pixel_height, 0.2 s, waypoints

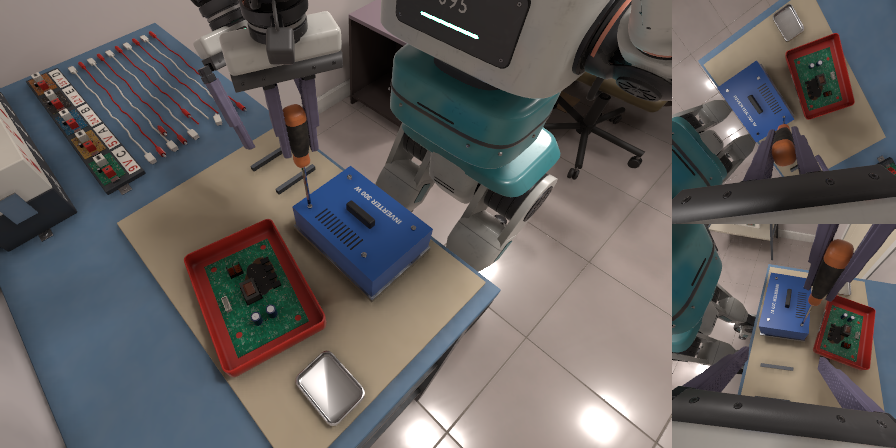R -120 442 527, 34 87 -37, -74 0 -67, 127. L -73 384 411, 0 100 -1, -95 0 -31, 29. Base. Camera 614, -4 82 57, 100 5 0

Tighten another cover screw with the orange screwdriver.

R279121172 L298143230500490500471 B500500500
